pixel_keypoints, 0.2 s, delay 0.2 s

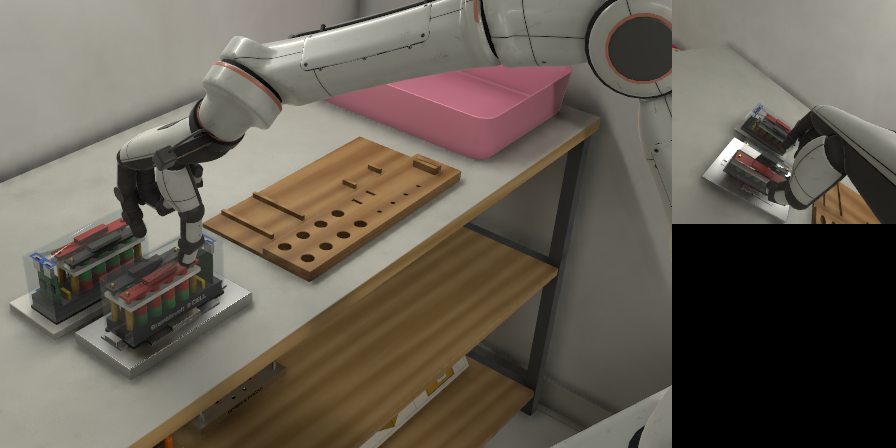R -223 18 1236, -6 83 55, -77 -39 51, 44, tips 22 22 177, 21 111 178, 9 62 105, -14 58 93, -30 56 84. Camera 1604, 4 -84 -54

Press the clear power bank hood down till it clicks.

R322394498342530499311502497t503502500i500503500m500500501r500500501l500500500
